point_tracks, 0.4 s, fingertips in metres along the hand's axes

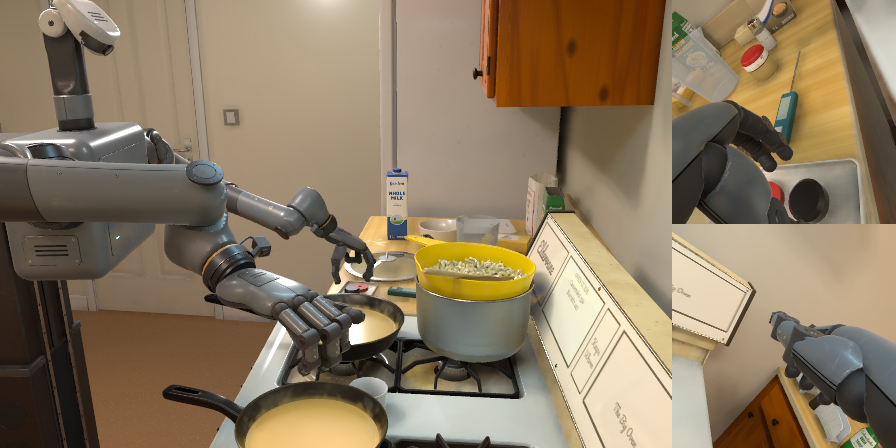R -29 164 672, 33 94 -1, 67 -25 -70, 0, tips 66 95 79, 27 81 104, 6 85 110, -16 79 105. L 42 133 1497, 4 96 28, -97 10 -22, 59, tips 17 -8 124, 27 -83 125, 6 -84 125, -13 -40 67. Base. Camera 1507, -3 -96 -28
0: (274.2, 268.1, 0.673)
1: (303.8, 368.8, 0.679)
2: (315.1, 367.4, 0.665)
3 thumb: (0.066, 0.095, 0.079)
4 index: (0.027, 0.081, 0.104)
5 middle: (0.006, 0.085, 0.110)
6 ring: (-0.016, 0.079, 0.105)
10: (350.0, 230.3, 1.464)
11: (336.4, 277.7, 1.488)
12: (366.4, 273.8, 1.506)
13 thumb: (0.017, -0.008, 0.124)
14 index: (0.027, -0.083, 0.125)
15 middle: (0.006, -0.084, 0.125)
16 ring: (-0.013, -0.040, 0.067)
base: (0.000, 0.000, 0.000)

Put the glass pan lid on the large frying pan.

0: (274.1, 268.1, 0.673)
1: (303.7, 368.7, 0.679)
2: (315.0, 367.4, 0.665)
10: (350.1, 239.8, 1.470)
11: (339.2, 286.5, 1.496)
12: (364.2, 283.3, 1.510)
13 thumb: (0.017, -0.019, 0.123)
14 index: (0.027, -0.078, 0.124)
15 middle: (0.006, -0.078, 0.124)
